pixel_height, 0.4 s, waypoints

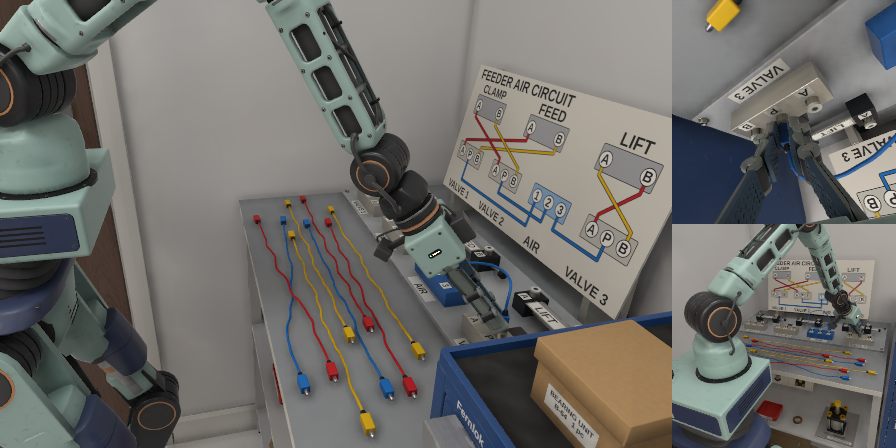R 237 430 611, 62 78 -10, 17 -1 99, 12. Base. Camera 504, 1 43 90, 100 -2 0

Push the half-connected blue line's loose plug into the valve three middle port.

R492314075500500501488 B500500500
